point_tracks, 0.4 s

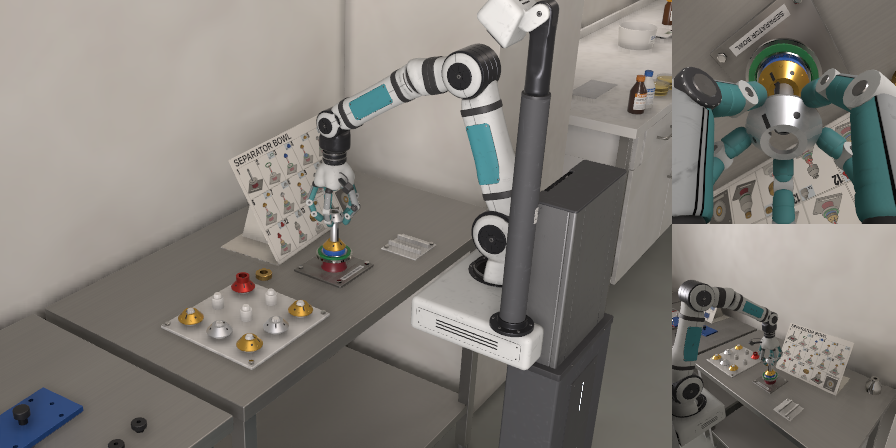R -4 -20 2283, 0 90 44, -82 -26 51, 53, tips 0 -34 146, 32 -11 145, 21 28 146, -21 28 146, -33 -12 145. Base. Camera 2007, 1 -90 -44
0: (333.6, 171.2, 2.230)
1: (345.4, 218.8, 2.264)
2: (321.6, 211.5, 2.302)
3: (0.000, -0.034, 0.146)
4: (0.032, -0.011, 0.145)
5: (0.021, 0.028, 0.146)
6: (-0.021, 0.028, 0.146)
7: (-0.033, -0.012, 0.145)
base: (0.000, 0.000, 0.000)

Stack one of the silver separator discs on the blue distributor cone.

0: (333.6, 186.2, 2.248)
1: (342.9, 232.4, 2.286)
2: (324.0, 226.4, 2.316)
3: (0.000, -0.025, 0.142)
4: (0.021, -0.007, 0.141)
5: (0.013, 0.018, 0.141)
6: (-0.013, 0.017, 0.141)
7: (-0.021, -0.009, 0.141)
